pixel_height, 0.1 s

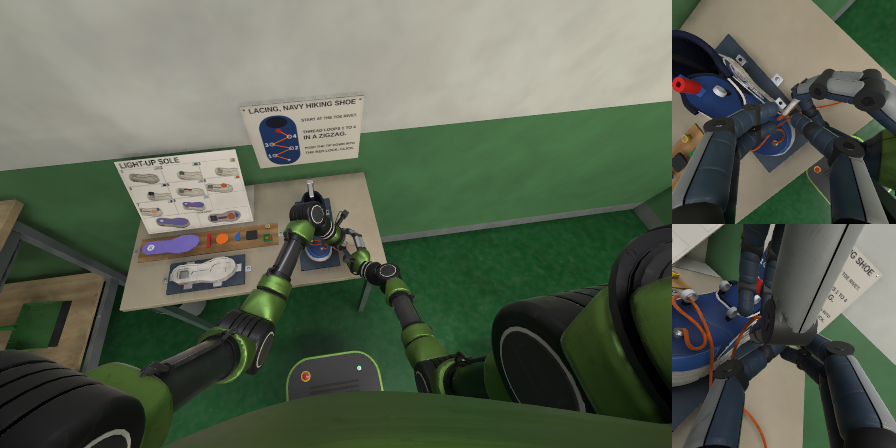R 33 872 463, -38 2 92, 64 -71 28, 0, tips 0 -7 146, 12 7 146, -12 2 145. L -4 862 452, 9 90 43, 76 22 -61, 13, tips 0 16 146, 12 -15 146, -12 -14 147. Base. Head -8 60. Camera 1003, 0 87 50, 100 0 0

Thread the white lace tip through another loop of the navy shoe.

R344232131t500505498i500490496m500500500 L334234141500500500493t500494499i500504500m500505500 B500500500
